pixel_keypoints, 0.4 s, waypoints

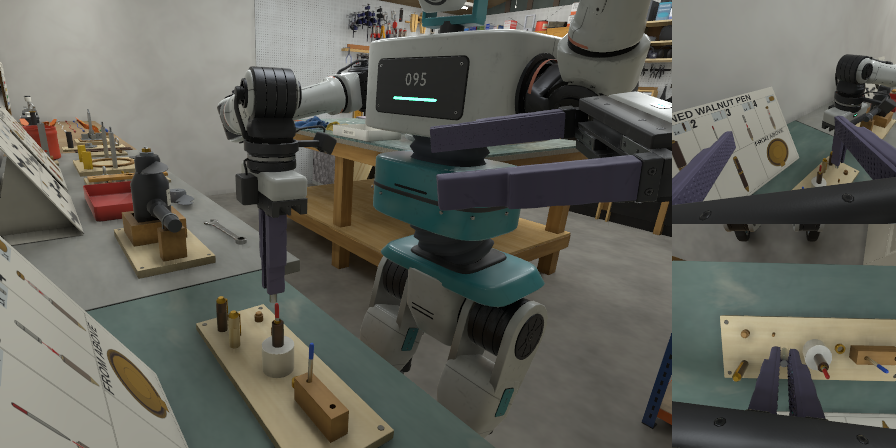R -90 83 598, -4 95 32, 47 30 -83, 11. L 94 -53 347, -97 8 22, 17 -44 88, 128. Base. Camera 385, 4 -95 -32

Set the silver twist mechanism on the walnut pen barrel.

R437450449432572446443581457 L770378500 B500500500
